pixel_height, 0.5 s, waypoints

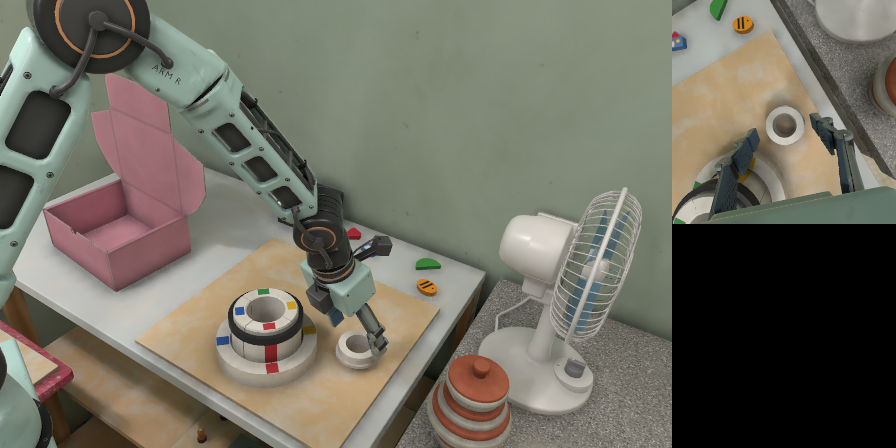R 64 642 667, 25 94 24, 69 0 -72, 88. Camera 711, 2 54 84, 100 -5 0

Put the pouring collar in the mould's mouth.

R356339050
